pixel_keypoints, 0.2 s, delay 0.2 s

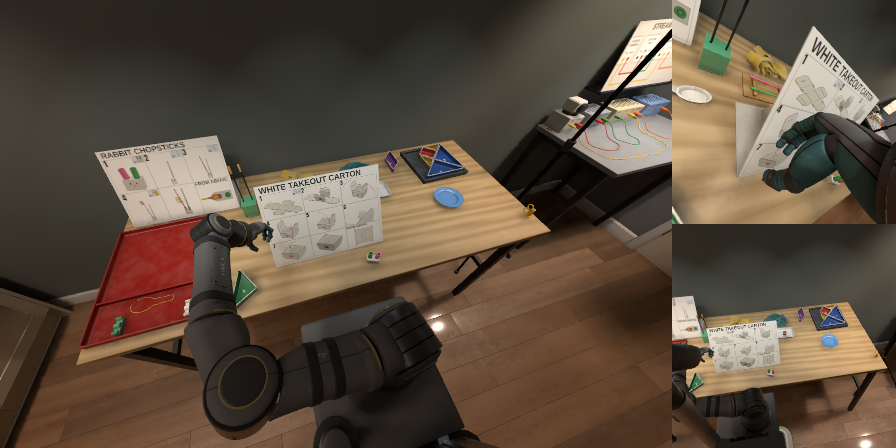R -231 60 692, -2 64 77, 47 -67 57, 31, tips 13 17 104, 18 61 105, 3 61 105. Base. Camera 749, 0 -61 -79

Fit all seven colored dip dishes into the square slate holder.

R401534542406573541417560529t500500500 B500500500
